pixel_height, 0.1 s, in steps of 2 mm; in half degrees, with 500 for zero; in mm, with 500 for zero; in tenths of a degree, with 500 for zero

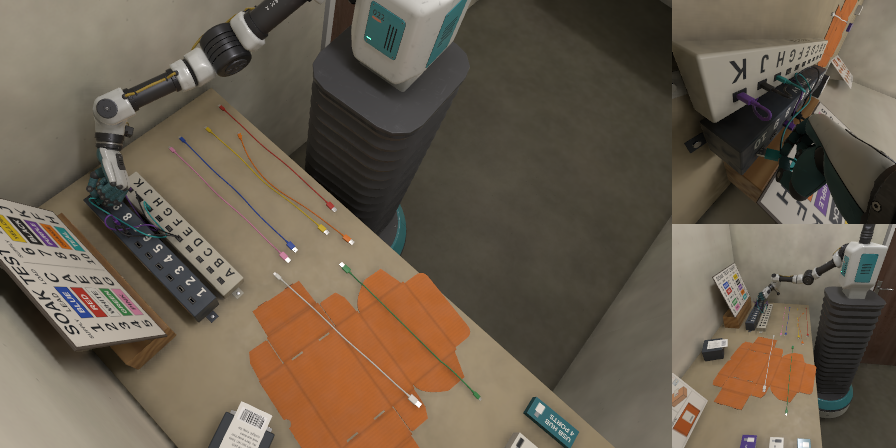R -478 1117 523, -63 42 -66, 77 23 -59, 0, tips 16 38 107, 19 52 109, 7 45 63, -10 43 56, -22 42 51. Base. Camera 2041, 10 91 40, 99 -11 0

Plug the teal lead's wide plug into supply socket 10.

R095201461499501499500t503510494i502491494m500500500r501499500l501500501 B500500500
